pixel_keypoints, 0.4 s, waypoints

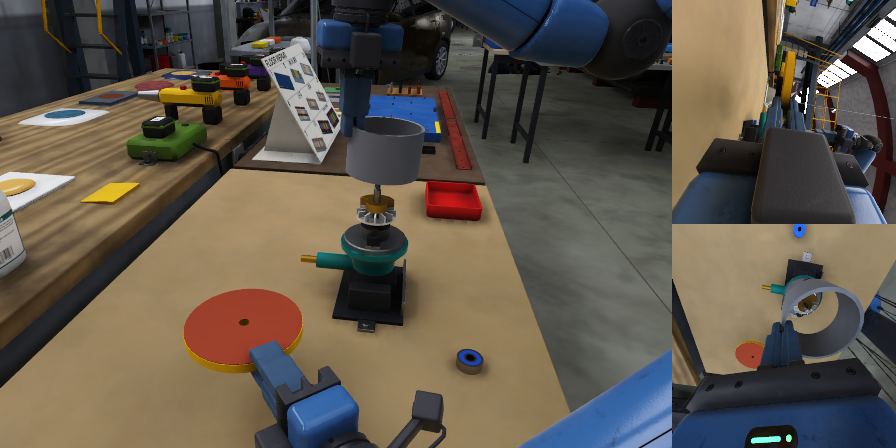R 21 -127 603, -6 89 44, 98 -3 19, 4. L -65 135 449, -51 -39 76, 1 -89 -45, 10. Base. Camera 416, 1 -90 -44

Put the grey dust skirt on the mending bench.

R575231591556366586569366582 L495849500432694505433717495 B500500500
